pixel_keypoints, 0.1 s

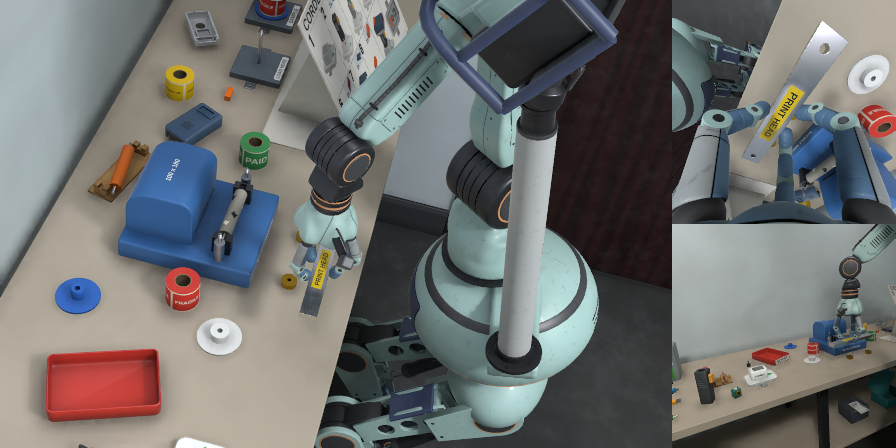R -29 66 1633, -14 66 74, -97 -25 4, 30, tips 0 -26 147, 17 13 146, -18 13 145. Camera 1354, 13 -67 -73

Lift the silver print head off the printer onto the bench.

R492516516492594515471586515t500511497i494494497m505495497
